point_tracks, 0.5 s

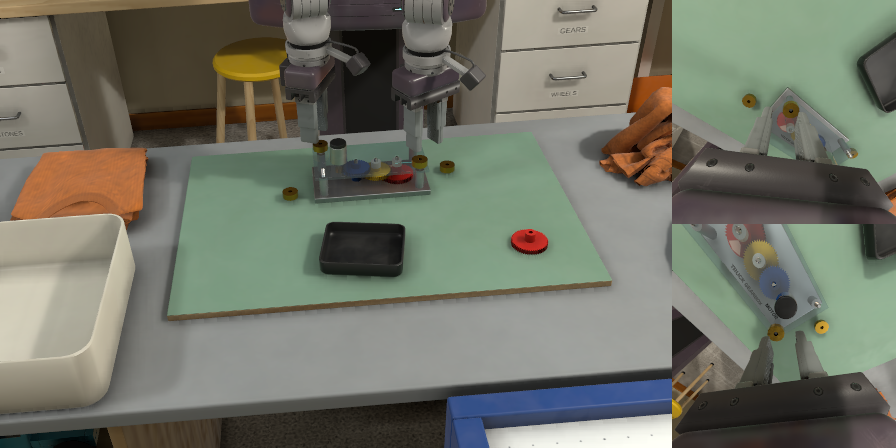R -36 -156 1268, 4 80 59, -33 57 -75, 32. L 140 -136 1227, 5 80 59, -83 36 -42, 32. Base. Camera 1493, -5 -80 -59
0: (308.5, 59.5, 1.197)
1: (318.7, 120.2, 1.287)
2: (307.4, 135.6, 1.248)
10: (425.2, 66.7, 1.156)
11: (410.5, 142.0, 1.216)
12: (436.4, 131.6, 1.238)
base: (0.000, 0.000, 0.000)

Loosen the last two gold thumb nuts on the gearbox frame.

0: (313.3, 53.6, 1.201)
1: (331.3, 117.4, 1.282)
2: (303.6, 126.4, 1.262)
10: (420.8, 65.9, 1.147)
11: (402.4, 136.3, 1.221)
12: (435.9, 136.6, 1.216)
